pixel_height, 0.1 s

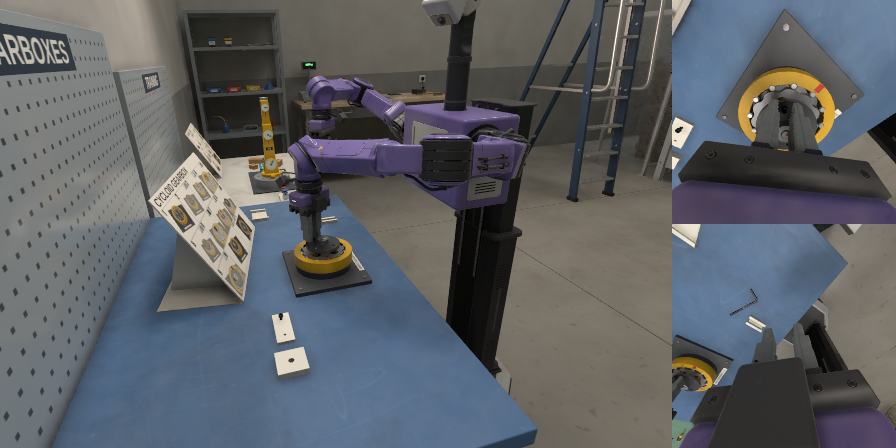R -53 312 1279, 0 100 0, 47 0 88, 26. L -76 421 877, 0 100 0, 71 0 70, 17. Base. Camera 514, -1 41 91, 100 3 0

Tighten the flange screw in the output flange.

R323154202 L310230103500466500500 B500500500
